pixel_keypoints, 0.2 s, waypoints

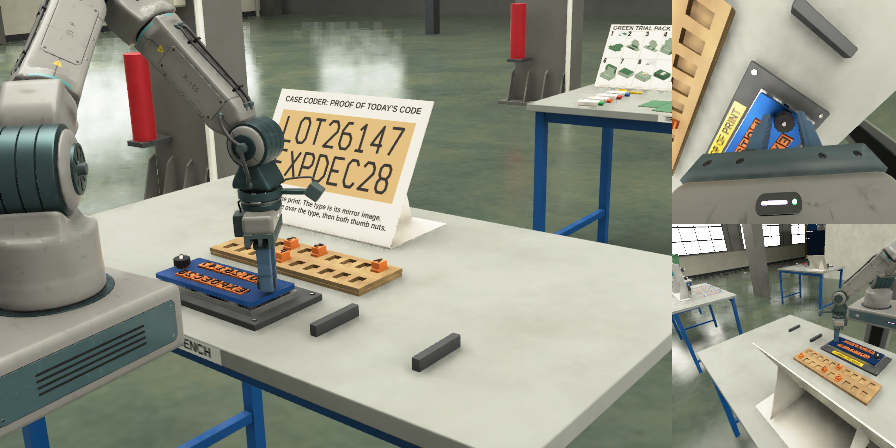R -108 88 1359, 6 95 30, -5 30 -95, 37. Base. Camera 535, -5 -95 -29

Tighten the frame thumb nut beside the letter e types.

R425474501433571501430590501 B499500500
